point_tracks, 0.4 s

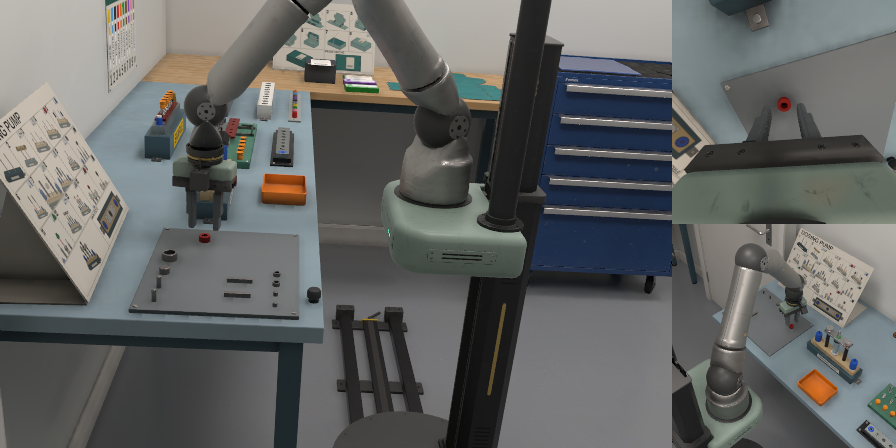R -250 -4 1469, -7 93 37, 99 11 -10, 37. Base. Camera 598, 7 -93 -37
0: (204.1, 160.6, 1.424)
1: (189.2, 219.2, 1.471)
2: (218.1, 222.6, 1.466)
base: (0.000, 0.000, 0.000)

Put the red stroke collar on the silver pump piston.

0: (204.1, 168.1, 1.430)
1: (189.2, 226.3, 1.477)
2: (218.0, 229.6, 1.472)
